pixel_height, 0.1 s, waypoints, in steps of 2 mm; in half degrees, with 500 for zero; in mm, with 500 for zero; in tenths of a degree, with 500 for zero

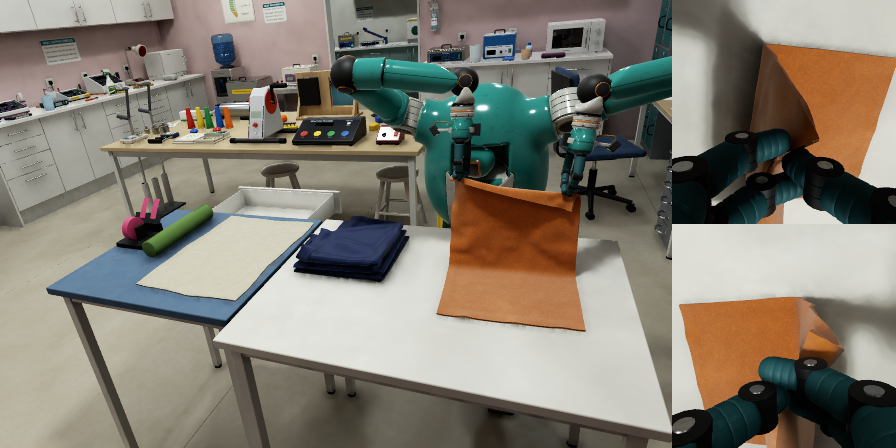R 284 418 1149, -8 97 -22, 36 23 90, 0, tips 0 0 143, 12 -5 141, -12 9 146. L 524 446 1050, -22 96 -18, -25 -23 -94, 0, tips 0 8 144, 12 -4 146, -12 8 142. Base. Camera 1476, -4 41 91, 99 10 0

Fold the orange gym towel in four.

R459174529498500500500t500525481i500488492m500475487 L569189515t500471480i500525485m500514490 B500500500
